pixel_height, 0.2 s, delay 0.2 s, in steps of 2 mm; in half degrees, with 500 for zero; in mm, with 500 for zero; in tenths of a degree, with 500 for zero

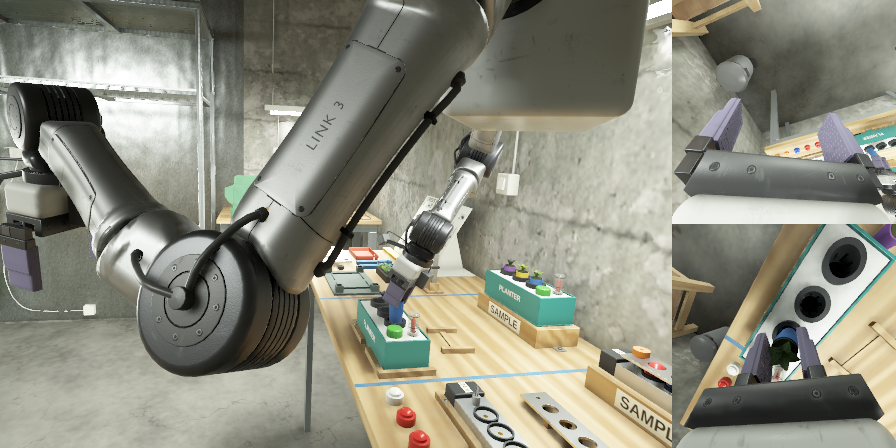R 150 328 905, -35 92 17, 57 6 82, 32. L -324 151 495, -5 99 9, 32 -7 95, 94. Base. Camera 1345, 1 18 98, 100 -4 0

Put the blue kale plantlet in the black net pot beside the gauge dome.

R394308494500500500497 L067262597 B500500500
